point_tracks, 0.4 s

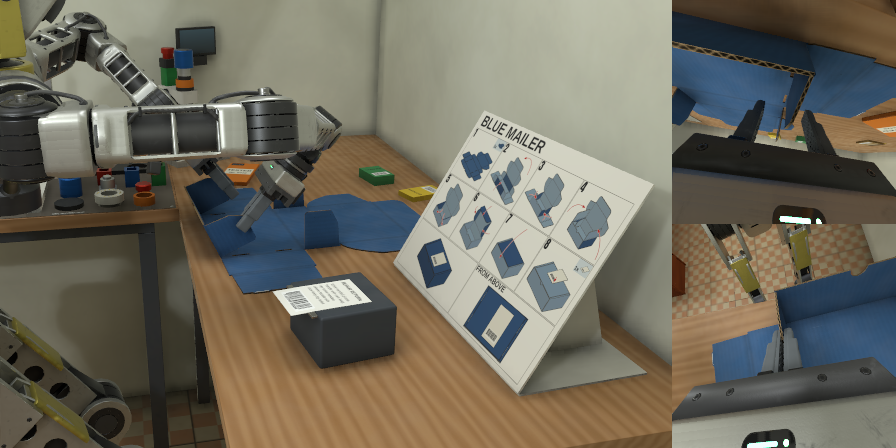R -159 -2 1317, -63 77 11, -29 -36 89, 3. L -214 -73 1522, 57 69 44, -28 -34 90, 53. Base. Camera 527, 2 -94 -35
0: (286.5, 167.9, 1.304)
1: (244.2, 224.0, 1.307)
2: (241.9, 219.3, 1.327)
10: (188.7, 142.2, 1.469)
11: (225.3, 181.1, 1.554)
12: (231.1, 192.0, 1.489)
base: (0.000, 0.000, 0.000)

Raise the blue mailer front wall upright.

0: (292.6, 183.2, 1.317)
1: (256.1, 241.9, 1.324)
2: (253.9, 237.7, 1.342)
10: (196.5, 150.9, 1.479)
11: (232.4, 189.1, 1.564)
12: (238.4, 200.2, 1.500)
